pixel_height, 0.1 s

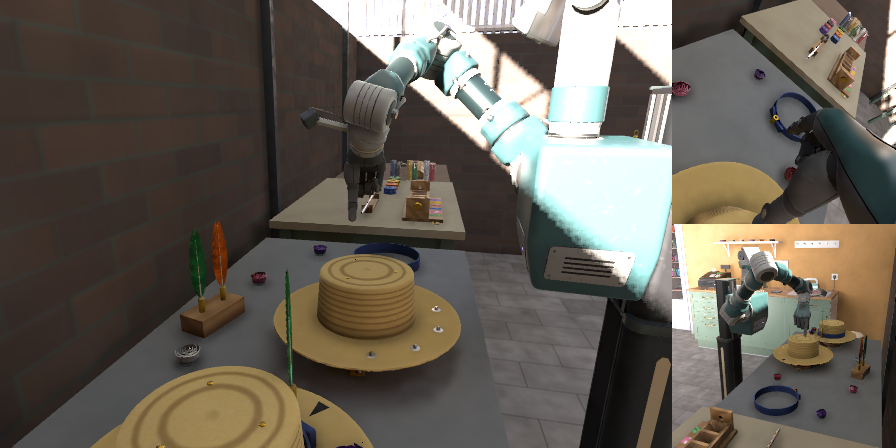R 34 202 810, -7 100 -1, 7 2 100, 72, tips 15 -12 123, 15 106 124, 6 44 75, -10 40 66, -22 39 60. Base. Camera 433, 0 28 96, 100 0 0

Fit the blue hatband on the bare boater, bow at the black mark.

R356212219500519500500t500500500i500500500m500500500r500500500l500500500
